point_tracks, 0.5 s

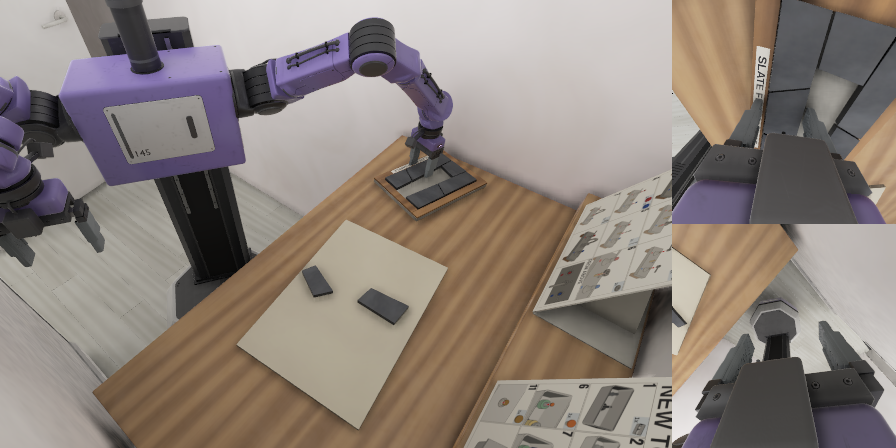R -443 40 623, -2 68 73, -95 20 -22, 94. L 266 -179 1200, -2 68 73, 56 61 -56, 60. Base. Camera 1564, 2 -68 -73
0: (18.9, 193.2, 0.535)
1: (100.1, 240.2, 0.636)
2: (22.2, 255.6, 0.611)
10: (427.7, 133.0, 1.112)
11: (429.1, 172.7, 1.178)
12: (411.7, 159.1, 1.222)
base: (0.000, 0.000, 0.000)

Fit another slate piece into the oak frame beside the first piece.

0: (18.9, 193.1, 0.535)
1: (100.2, 240.1, 0.636)
2: (22.2, 255.5, 0.611)
10: (419.1, 130.3, 1.041)
11: (418.6, 173.6, 1.103)
12: (405.5, 157.5, 1.154)
